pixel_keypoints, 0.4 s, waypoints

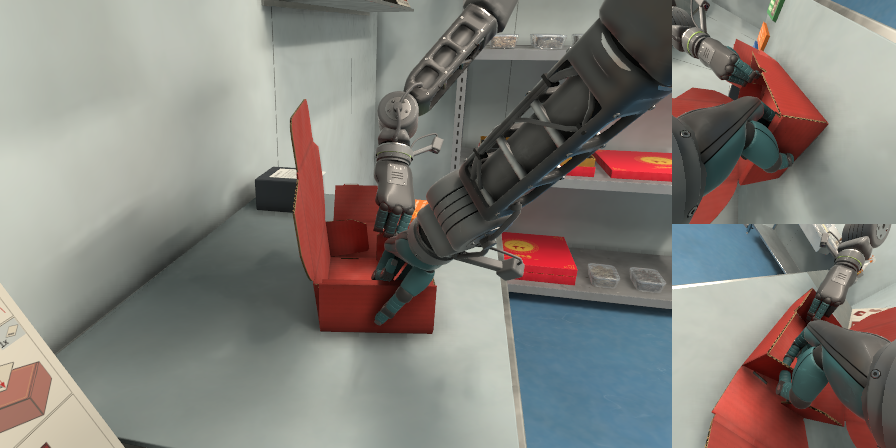R 93 33 911, -19 89 42, 5 43 -90, 0, tips 16 36 106, 20 50 107, 7 45 63, -10 43 56. L 65 118 719, -49 82 29, -4 31 -95, 18, tips 13 -31 124, 23 -65 124, 6 -63 123, -12 -42 51. Base. Camera 1254, 0 -94 -35

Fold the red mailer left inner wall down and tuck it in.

R569433499552524500554532500t505522486i505480483m500500500r500499501 L594532497547643511547632487t507459480i498516495m499514494r501499505 B500500500
